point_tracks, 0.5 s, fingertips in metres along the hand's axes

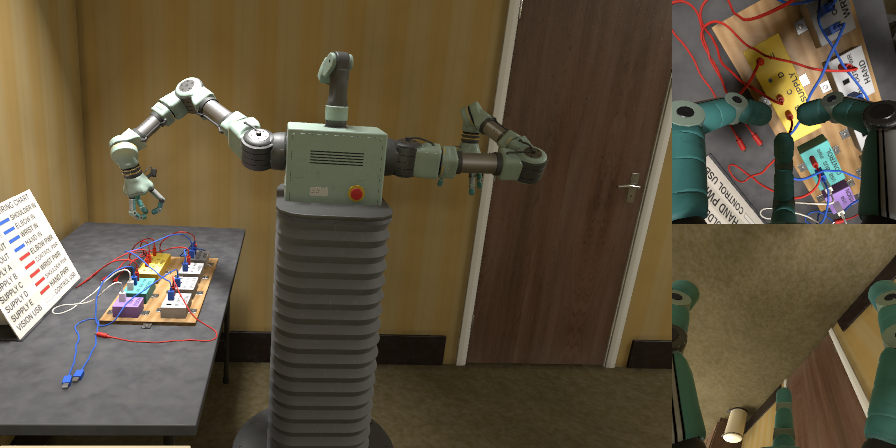R 437 -130 1844, -7 96 27, -9 -28 96, 142, tips 0 -82 147, 71 41 147, -71 41 147. L -626 -29 1800, 16 85 49, 97 -22 7, 24, tips 0 20 132, 17 -10 132, -18 -10 132. Base. Camera 719, 7 -96 -27
0: (467.5, 150.0, 1.811)
1: (470.7, 190.2, 1.767)
2: (455.5, 180.2, 1.922)
3 thumb: (0.000, -0.082, 0.147)
4 index: (0.071, 0.041, 0.147)
5 middle: (-0.071, 0.041, 0.147)
10: (135.4, 182.3, 1.741)
11: (154.2, 212.9, 1.802)
12: (140.9, 215.8, 1.799)
13 thumb: (0.000, 0.020, 0.132)
14 index: (0.017, -0.010, 0.132)
15 middle: (-0.018, -0.010, 0.132)
base: (0.000, 0.000, 0.000)

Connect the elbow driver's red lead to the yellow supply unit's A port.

0: (467.5, 149.9, 1.811)
1: (470.6, 190.1, 1.766)
2: (455.4, 180.1, 1.921)
10: (118.9, 210.3, 1.582)
11: (132.5, 233.3, 1.682)
12: (124.8, 243.4, 1.651)
14 index: (0.018, -0.010, 0.132)
15 middle: (-0.018, -0.010, 0.133)
